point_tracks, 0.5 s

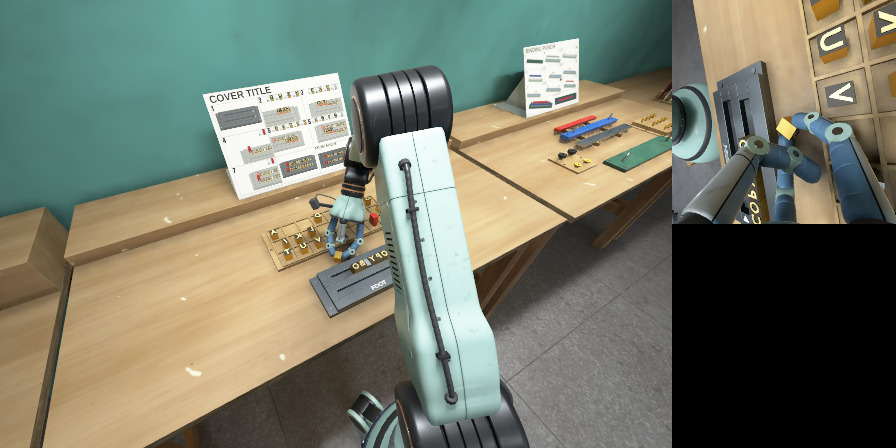R 9 74 719, -20 97 16, 25 -11 96, 26, tips 0 28 103, 18 9 148, -12 9 146. Base. Camera 577, 0 -72 -69
0: (348.3, 206.4, 0.699)
1: (336.3, 253.9, 0.696)
2: (340.6, 250.1, 0.741)
3: (0.000, 0.028, 0.103)
4: (0.018, 0.009, 0.148)
5: (-0.012, 0.009, 0.146)
base: (0.000, 0.000, 0.000)

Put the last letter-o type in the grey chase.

0: (345.7, 202.3, 0.680)
1: (337.2, 250.3, 0.695)
2: (339.8, 246.6, 0.724)
4: (0.010, 0.007, 0.146)
5: (-0.005, 0.008, 0.143)
